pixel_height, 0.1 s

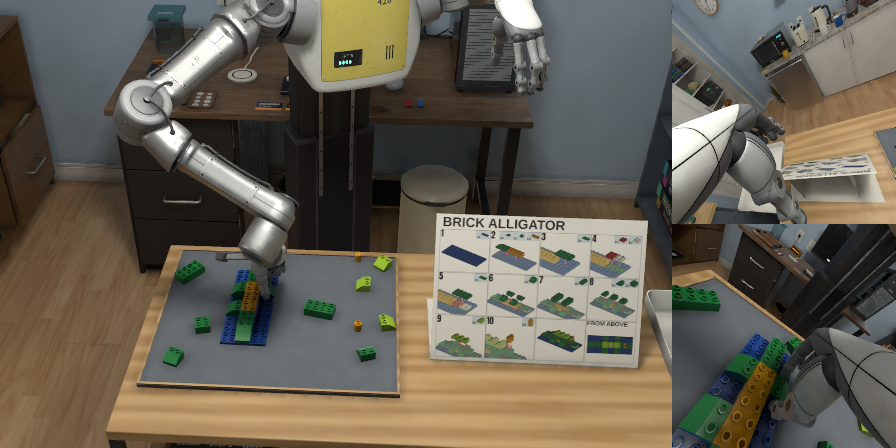R -146 1186 1411, 1 100 0, 7 0 100, 20, tips 14 25 134, 18 75 135, 7 47 71, -11 45 63. L 325 669 1412, 0 100 0, -36 0 93, 104, tips 9 10 133, 25 -112 135, 6 -113 135, -11 -113 131. Base. Camera 1222, 0 58 81, 100 -1 0

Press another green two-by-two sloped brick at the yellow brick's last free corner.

R266281050500500500503t500498500i499503500m500500507r500498507 L508073552500500500500 B500500500
